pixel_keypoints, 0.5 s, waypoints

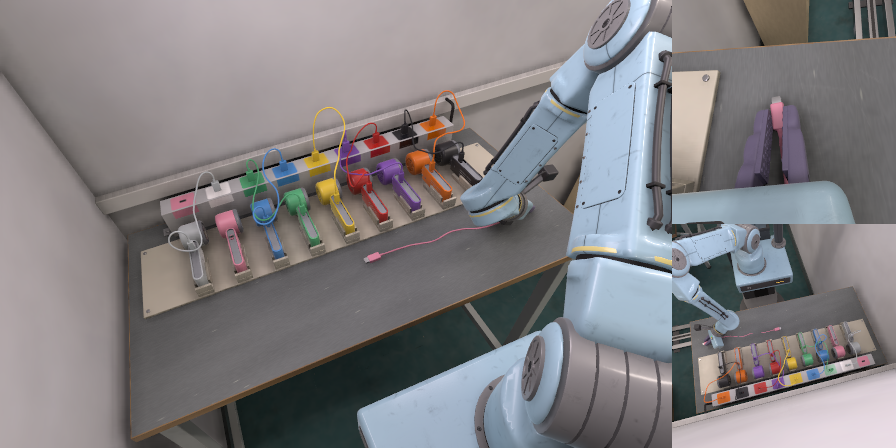R 427 -38 844, 73 2 68, 54 59 -60, 11. Base. Camera 640, -8 -67 -73

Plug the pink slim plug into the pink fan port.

R666452465685458465693466472 B500500500
